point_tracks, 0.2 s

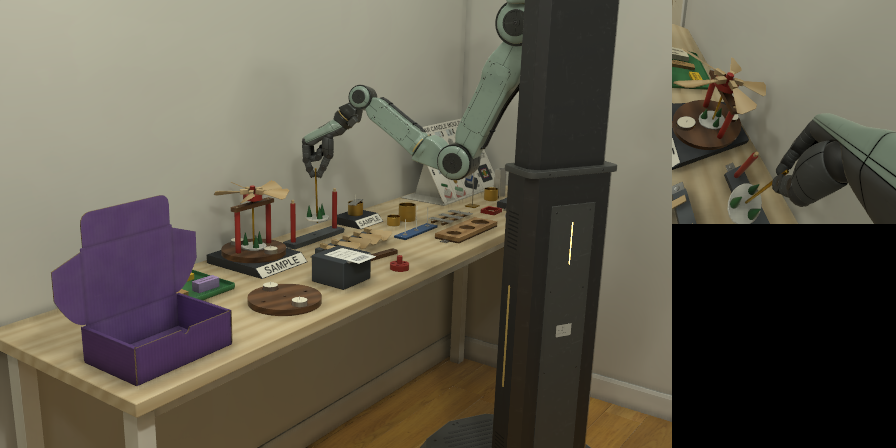R -59 -156 2453, -6 96 28, -98 -10 14, 0, tips 20 47 148, 22 67 150, 8 52 79, -13 50 71. Base. Camera 735, 0 -96 -27
0: (317.4, 131.3, 2.420)
1: (318.5, 171.3, 2.451)
2: (311.9, 170.7, 2.454)
3: (0.020, 0.047, 0.148)
4: (0.022, 0.067, 0.150)
5: (0.008, 0.052, 0.079)
6: (-0.013, 0.050, 0.071)
base: (0.000, 0.000, 0.000)

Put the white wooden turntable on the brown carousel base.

0: (319.6, 130.4, 2.365)
1: (321.1, 171.4, 2.397)
2: (314.4, 170.7, 2.400)
3: (0.020, 0.054, 0.146)
4: (0.024, 0.059, 0.147)
5: (0.008, 0.053, 0.076)
6: (-0.013, 0.050, 0.069)
